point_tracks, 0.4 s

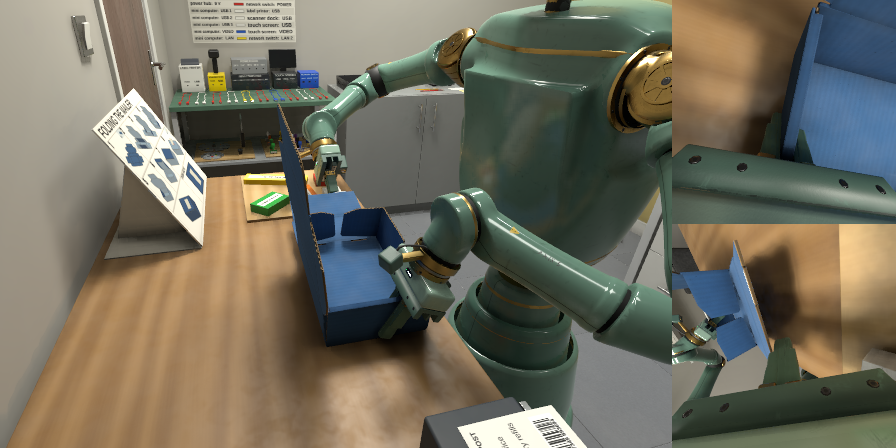R -2 -54 964, 19 91 -37, -17 40 90, 0. L 76 158 637, -45 78 43, -25 -57 78, 9. Base. Camera 1258, 1 -88 -47
0: (324.6, 156.5, 1.008)
1: (334.8, 197.9, 0.955)
2: (333.4, 201.8, 0.973)
10: (426.3, 268.1, 0.585)
11: (381.2, 318.0, 0.649)
12: (387.6, 332.4, 0.626)
base: (0.000, 0.000, 0.000)

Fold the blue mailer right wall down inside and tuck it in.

0: (327.3, 162.3, 0.989)
1: (338.3, 203.3, 0.929)
2: (336.9, 207.6, 0.947)
10: (420.6, 262.2, 0.602)
11: (380.3, 319.5, 0.652)
12: (385.7, 330.0, 0.631)
